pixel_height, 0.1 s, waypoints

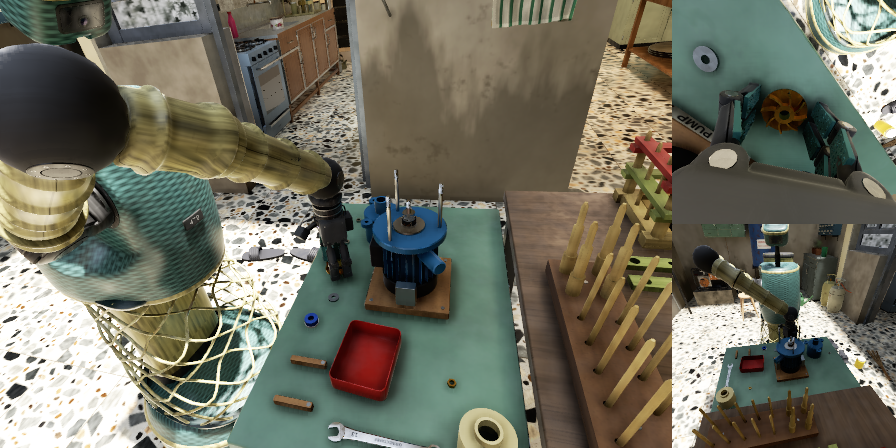R -73 581 676, 0 100 0, -26 0 97, 68. Camera 597, -7 57 82, 99 13 0

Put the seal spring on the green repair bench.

R335255037500501501500
